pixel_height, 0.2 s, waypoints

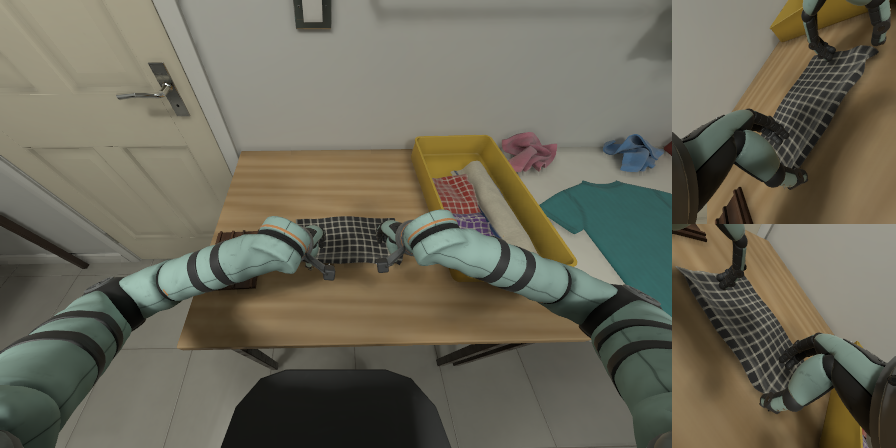R 117 490 284, 1 100 -4, -23 4 97, 48, tips 13 9 104, 18 69 105, 3 70 106. L -48 495 274, -1 100 -4, -25 -4 -97, 48, tips 12 -9 104, 18 -70 105, 3 -70 105. Base. Head 0 46. Camera 548, 0 81 59, 100 0 0

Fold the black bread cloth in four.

R380239064503469501499t500500500i500500500m500500500 L317251059503534498499t500500500i500501500m500500500 B500500500
